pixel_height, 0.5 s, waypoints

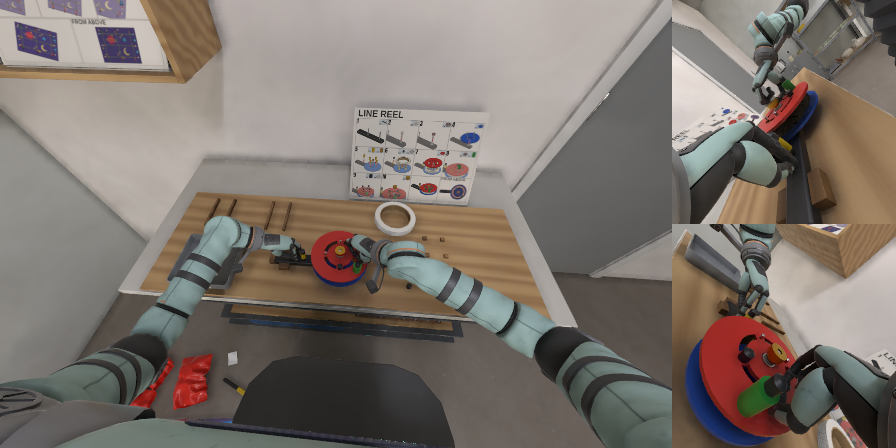R 49 593 351, -15 97 20, -59 -25 77, 1, tips 14 30 89, 15 49 91, 6 38 53. L -126 619 360, 28 96 6, -94 29 -17, 0, tips 12 -40 102, 18 -43 106, 3 -42 104. Base. Camera 658, 0 79 61, 100 1 0

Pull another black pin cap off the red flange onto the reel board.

R354253066486500490499t503505499i502492496m500500500 L293259025499499501500t501496499i499507497m500503500 B500501500
